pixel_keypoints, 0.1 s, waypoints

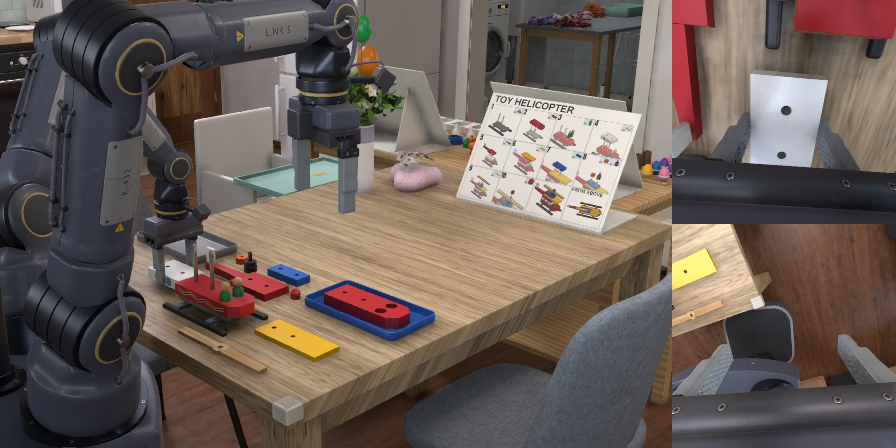R -16 -43 1173, 0 95 32, 50 28 -82, 110. L -322 97 1784, 0 95 32, -70 22 -67, 63. Base. Camera 693, 0 -95 -32

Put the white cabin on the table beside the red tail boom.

R486316499464433500512469500 L337495502320589499361568506 B500501500
